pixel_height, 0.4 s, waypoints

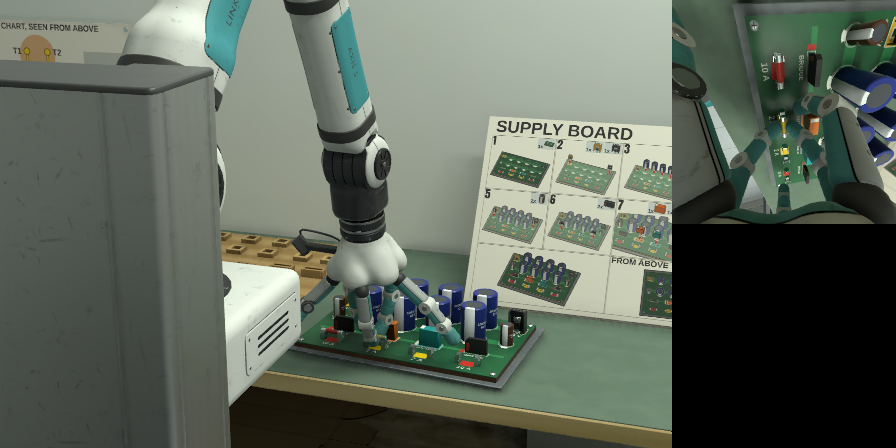R 43 569 1343, 9 99 15, 99 -10 12, 152, tips 0 -125 123, 29 -10 146, 6 8 148, -69 95 129, -10 -3 148. Base. Camera 607, 0 30 96, 100 1 0

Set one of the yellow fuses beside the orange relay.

R372334033500500500497t500498498i500500500m496496497r500500501l503503498 B500500500
